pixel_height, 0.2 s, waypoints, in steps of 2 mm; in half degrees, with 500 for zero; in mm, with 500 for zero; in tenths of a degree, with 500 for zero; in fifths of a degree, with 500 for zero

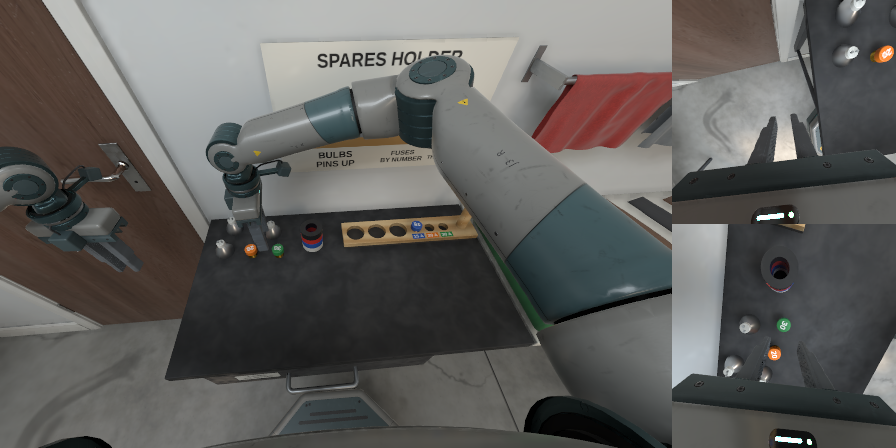R -185 525 396, 0 100 -1, 17 -1 -99, 50. L -469 508 303, 1 100 1, 100 -1 3, 26. Base. Head -4 50. Camera 1421, 0 77 64, 100 0 0

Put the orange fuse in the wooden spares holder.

R253239438501507501500 L128264456500501500500 B501500500 E501497
